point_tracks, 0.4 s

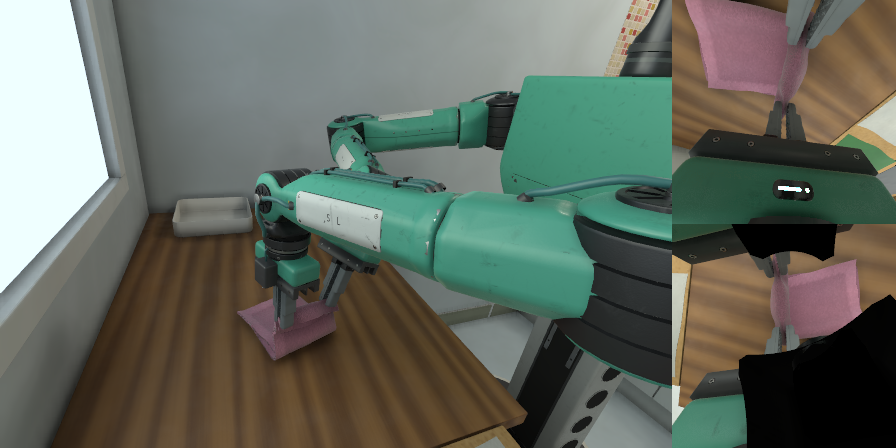R -12 133 578, -38 92 9, -66 -34 67, 8. L -85 152 522, -9 93 37, 65 33 -68, 8. Base. Camera 1227, 8 -91 -41
0: (354.0, 235.6, 0.568)
1: (333.2, 300.3, 0.569)
2: (323.3, 292.7, 0.588)
10: (285.5, 250.4, 0.479)
11: (287.5, 320.8, 0.513)
12: (278.4, 311.8, 0.532)
base: (0.000, 0.000, 0.000)

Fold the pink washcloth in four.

0: (337.5, 226.4, 0.607)
1: (317.8, 287.6, 0.600)
2: (309.2, 281.9, 0.618)
10: (273.2, 237.2, 0.517)
11: (273.7, 305.7, 0.543)
12: (266.4, 299.3, 0.560)
